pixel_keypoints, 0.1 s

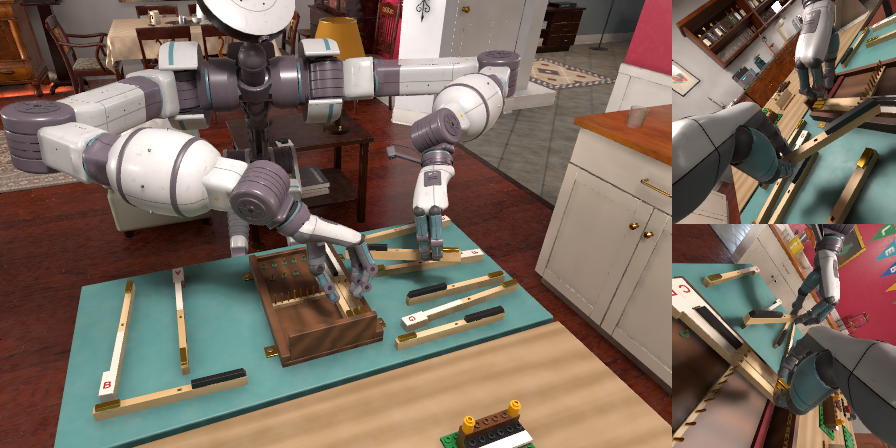R 16 125 852, 18 95 25, 92 -25 29, 22, tips 21 36 154, 30 79 155, 5 78 154. L 194 51 930, 11 94 32, 20 -33 92, 7, tips 21 -44 154, 30 -71 156, 6 -72 155. Base. Camera 651, 1 -84 -54

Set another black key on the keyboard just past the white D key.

R480502466476598470501591465t500500500i500500500m500501501 L570449473574533465571538473t500482494i500509497m500508497 B500500500
